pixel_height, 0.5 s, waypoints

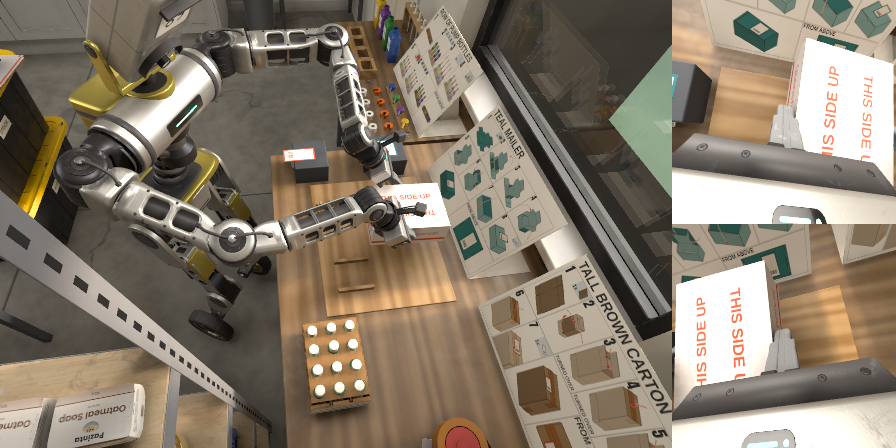R 219 792 492, 60 79 14, 16 6 -99, 0. L 203 792 660, 62 79 -1, 5 -6 -100, 0. Base. Camera 948, 3 84 55, 100 -4 0

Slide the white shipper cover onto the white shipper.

R404217215502533499500 L409170216499534500500
